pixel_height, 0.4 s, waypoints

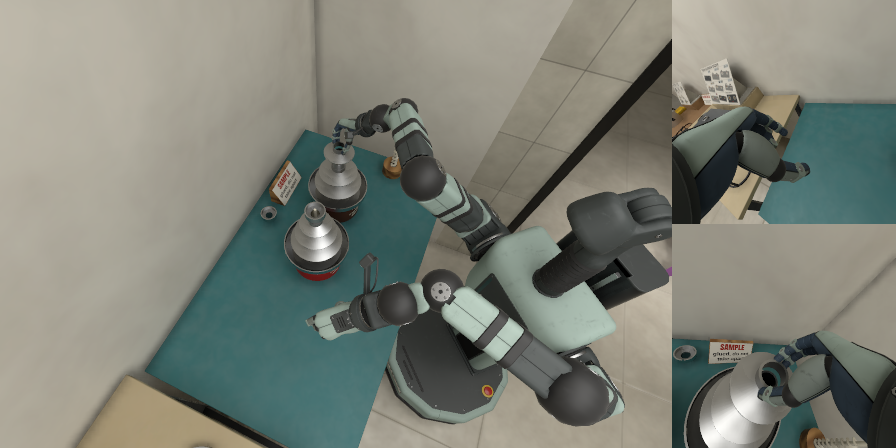R 29 812 758, -31 94 -14, -44 -1 90, 35, tips 13 8 104, 19 56 106, 5 55 106, -8 36 47. L -7 724 209, -17 93 33, 90 1 45, 32, tips 13 -9 105, 13 -69 106, 6 -37 62, -8 -34 55. Base. Camera 1135, 2 86 51, 100 -2 0

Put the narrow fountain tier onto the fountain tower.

R338149298500503500485t501512499i500494498m500495499r500500500 L323314410500500500499t500500500i500499500m500500500r500500500 B500500500
